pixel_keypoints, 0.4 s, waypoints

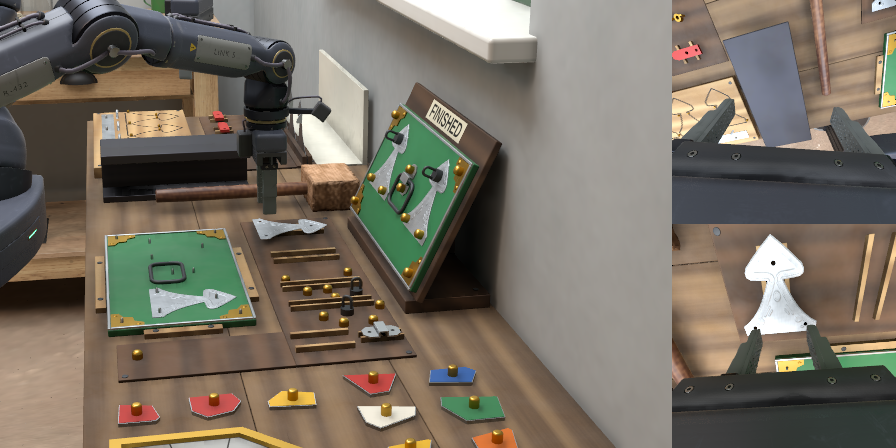R -110 -37 1745, -2 95 32, 21 31 -93, 50. L -245 -274 1910, -1 95 32, -13 32 -94, 110. Base. Camera 590, 1 -95 -32

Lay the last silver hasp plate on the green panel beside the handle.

R432357502430456503437477503 L356157499 B500500500
